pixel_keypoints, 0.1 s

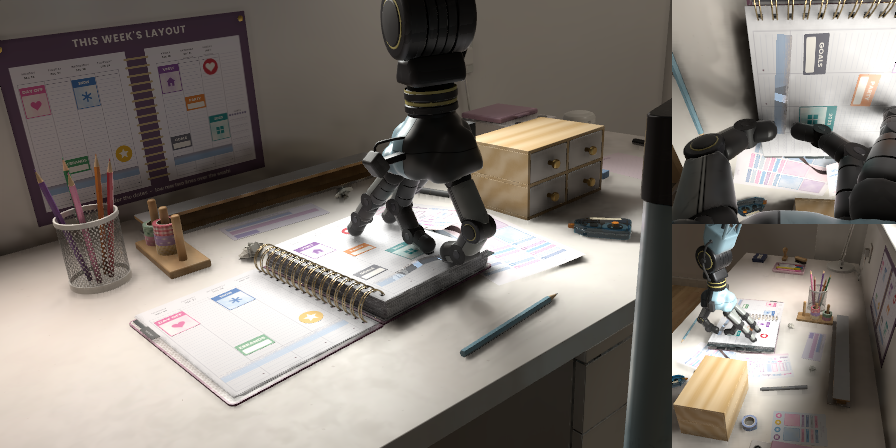R 125 36 802, 10 93 35, -59 -23 77, 16, tips 0 -21 158, 30 125 157, 0 18 160, -30 125 157. Base. Camera 361, -9 -93 -36

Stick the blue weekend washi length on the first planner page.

R594402503610549501587535505t500500499i500500500m500500501r500501500
